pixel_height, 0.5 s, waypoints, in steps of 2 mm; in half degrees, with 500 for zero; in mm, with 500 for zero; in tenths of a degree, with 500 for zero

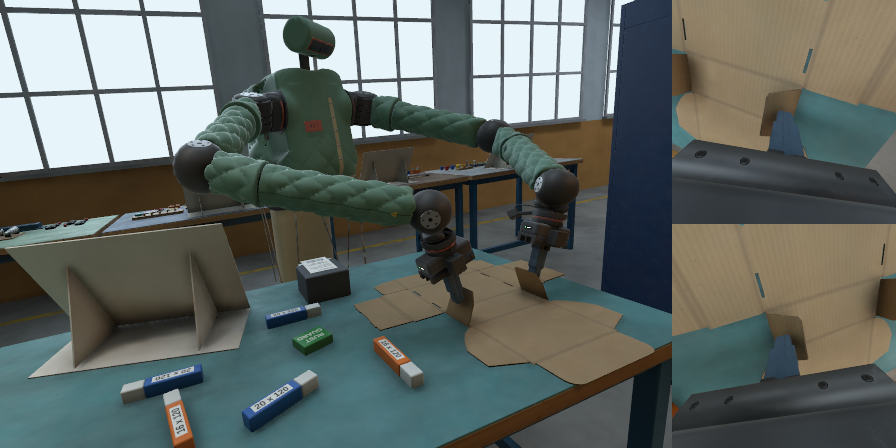R 229 348 718, 28 95 12, 89 -31 35, 0. L 437 349 799, -29 95 -11, 89 31 35, 0. Base. Camera 1203, -2 22 97, 100 10 0

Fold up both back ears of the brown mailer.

R468308408505501486501 L522292408495500513500 B500500500
